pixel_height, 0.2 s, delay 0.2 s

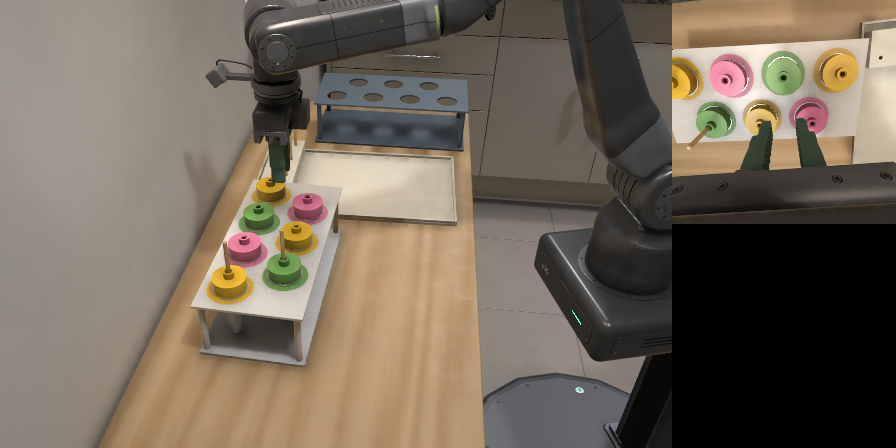R -87 531 853, -1 100 -1, 14 1 99, 24. Base. Camera 737, 0 60 80, 100 1 0

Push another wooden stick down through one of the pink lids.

R280141195501500500500
